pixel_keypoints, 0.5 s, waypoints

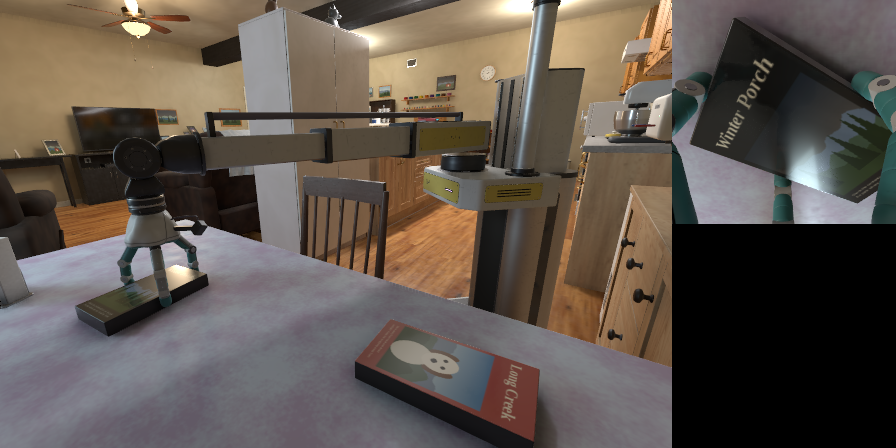R -343 119 611, 2 96 29, -50 26 -82, 117, tips 0 -68 147, 59 33 147, -57 31 147. Camera 302, -3 -96 -29

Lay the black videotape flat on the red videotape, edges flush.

R311472478351544472291579489t500509501i483492501m516493501
